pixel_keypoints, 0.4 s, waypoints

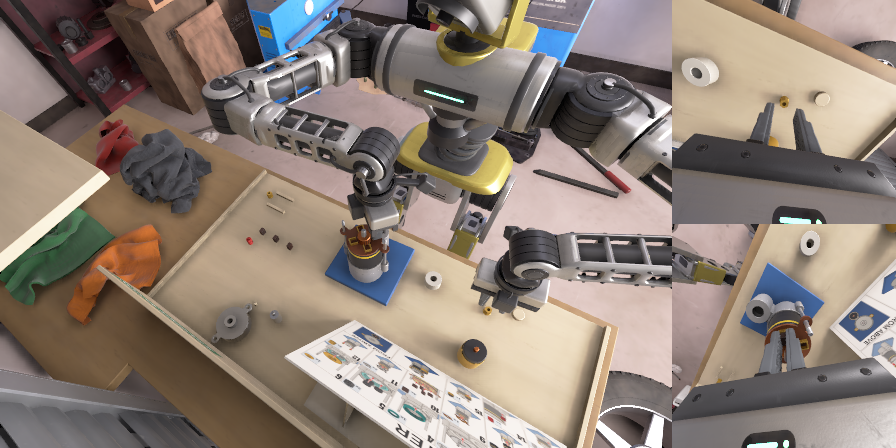R 77 12 664, 11 54 83, 25 80 -55, 8. L 313 157 674, 11 54 84, 90 31 -32, 28. Base. Camera 1586, -11 -54 -83

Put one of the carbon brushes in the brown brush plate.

R537451501535495507541521495 L675580501 B500500500
